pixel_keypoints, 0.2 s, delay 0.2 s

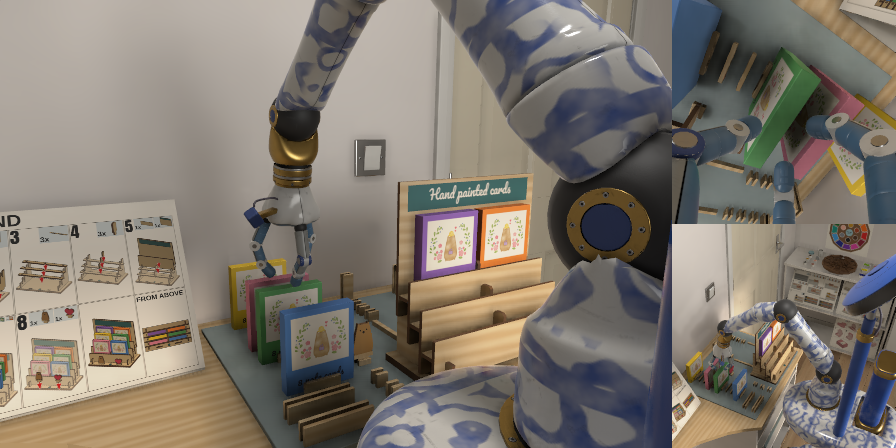R -78 77 777, -7 94 33, -47 -33 82, 42, tips 0 -29 147, 25 14 146, -25 15 146. Base. Camera 382, -1 -98 -19

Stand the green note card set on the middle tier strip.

R455471504460587502444562506t500501500i499500500m500500500
